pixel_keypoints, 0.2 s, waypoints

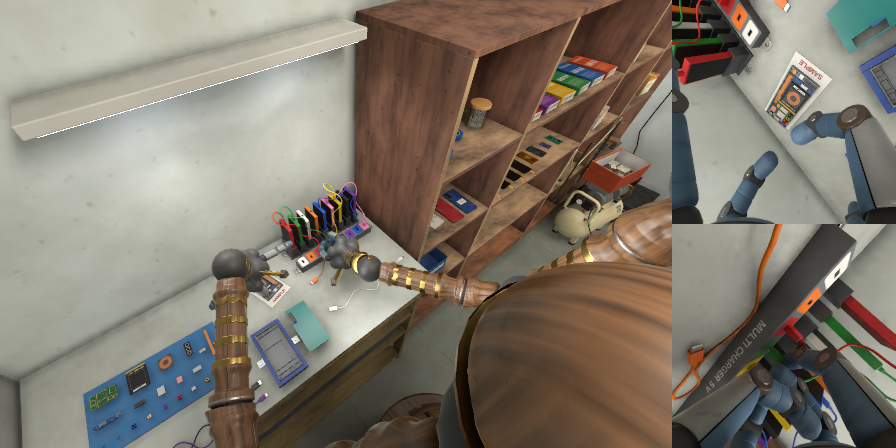R -33 73 1224, -50 -24 83, -23 -89 -39, 0, tips 0 33 117, 10 1 176, 1 -8 151, -9 2 176. L -262 159 990, -8 22 97, 65 75 -12, 29, tips 0 24 163, 146 0 158, 0 -25 162, -146 0 158. Base. Camera 1020, -3 -67 -74

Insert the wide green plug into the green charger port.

R506543503491531503490525503t500502505i481498487m500487488r518497488 L409569500423585500411563501t500499499i500500500m500500500 B500500500
